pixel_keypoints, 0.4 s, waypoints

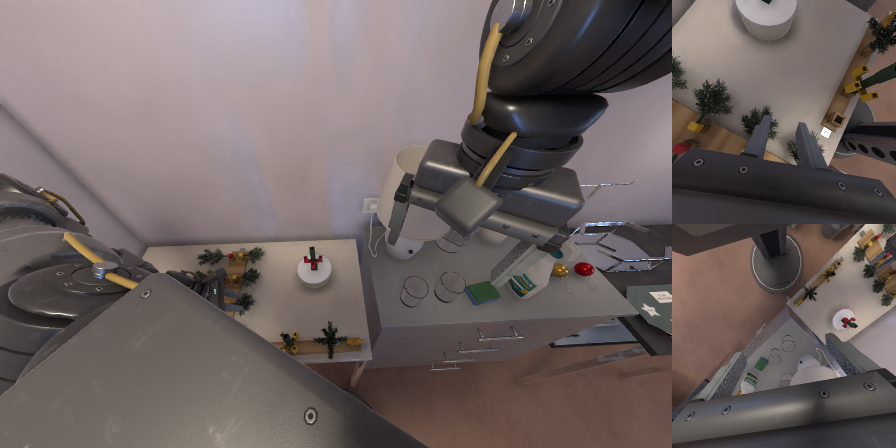R 129 34 267, 0 67 74, -88 -35 32, 110. L -327 260 746, 46 45 77, 35 70 -62, 35. Base. Camera 869, 0 -67 -74

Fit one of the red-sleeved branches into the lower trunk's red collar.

R659410500 L344637488365666488369645483 B500500500
